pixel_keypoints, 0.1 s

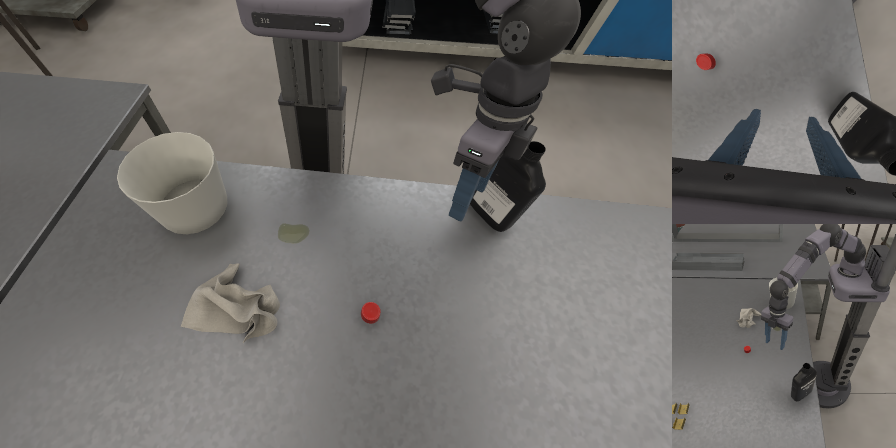R 228 -45 549, 8 58 81, 64 -66 40, 68. Camera 661, 0 -53 -85

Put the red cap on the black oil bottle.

R624419530595517523621469521
